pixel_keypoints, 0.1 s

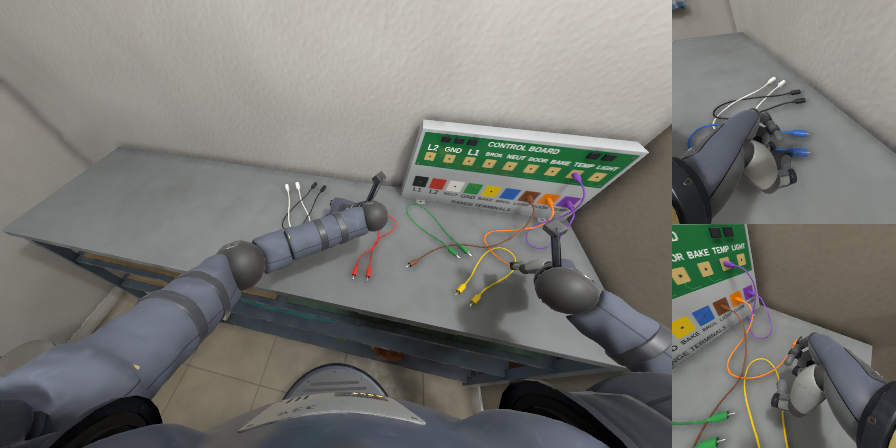R 470 100 562, -2 6 100, 100 -3 2, 13, tips 17 27 106, 17 67 108, 7 43 74, -10 40 66, -22 39 59. L 41 -47 757, 22 9 97, 92 31 -24, 13, tips 17 -27 107, 17 -67 108, 6 -44 74, -10 -40 66, -21 -39 60. Base. Head -2 52. Camera 596, 0 -62 -79

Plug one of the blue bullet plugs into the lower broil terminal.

R738569501679559500694558501t501500500i500500500m500500499r500500500l500500500 L507466529520479522509474526t500500500i500500500m500500501r500500500l500500500 B500500500
